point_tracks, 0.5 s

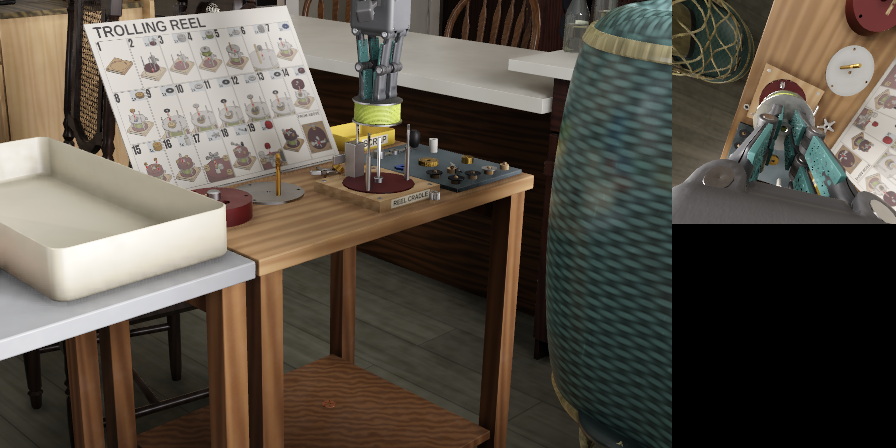R 66 -215 1534, -2 95 32, -78 -22 59, 14. Camera 473, 1 -95 -33
0: (379.6, 8.5, 1.495)
1: (385.7, 87.5, 1.524)
2: (368.5, 84.7, 1.544)

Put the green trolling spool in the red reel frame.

0: (381.4, 19.2, 1.505)
1: (386.2, 97.2, 1.537)
2: (372.2, 94.7, 1.553)
